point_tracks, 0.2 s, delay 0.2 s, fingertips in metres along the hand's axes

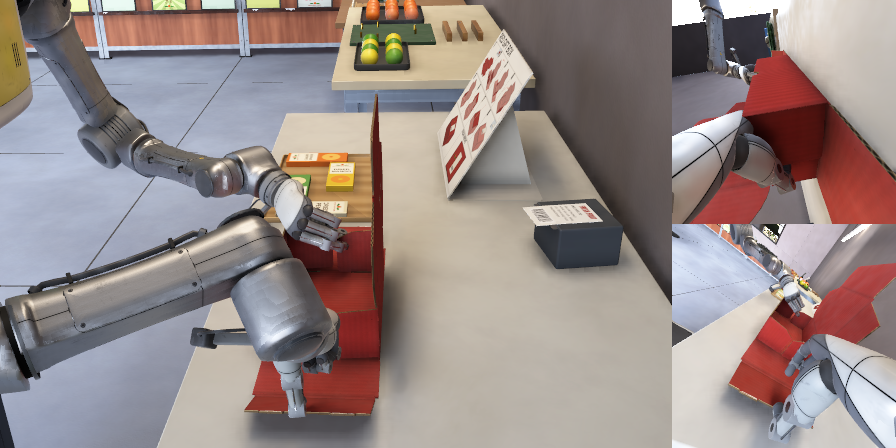R -39 196 908, 5 84 54, 16 -54 83, 27, tips 15 21 122, 17 81 123, 6 47 81, -11 44 71. L 19 34 1267, 90 43 8, 5 -28 96, 0, tips 19 -44 122, 20 -57 124, 7 -48 68, -11 -47 60. Base. Camera 627, -3 -90 -43
0: (295.5, 308.0, 0.843)
1: (299.0, 400.4, 0.888)
2: (306.7, 372.1, 0.927)
3 thumb: (0.015, 0.021, 0.122)
4 index: (0.017, 0.081, 0.123)
5 middle: (0.006, 0.047, 0.081)
6 ring: (-0.011, 0.044, 0.071)
10: (281.3, 212.8, 1.257)
11: (346.5, 241.6, 1.276)
12: (346.1, 245.3, 1.257)
13 thumb: (0.019, -0.044, 0.122)
14 index: (0.020, -0.057, 0.124)
15 middle: (0.007, -0.048, 0.068)
16 ring: (-0.011, -0.047, 0.060)
base: (0.000, 0.000, 0.000)

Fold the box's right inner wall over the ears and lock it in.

0: (295.9, 315.9, 0.845)
1: (299.7, 407.0, 0.892)
2: (307.4, 377.9, 0.931)
4 index: (0.016, 0.081, 0.123)
6 ring: (-0.011, 0.043, 0.071)
10: (281.1, 214.7, 1.260)
11: (346.7, 242.5, 1.278)
12: (346.2, 246.2, 1.259)
13 thumb: (0.022, -0.071, 0.107)
14 index: (0.025, -0.032, 0.105)
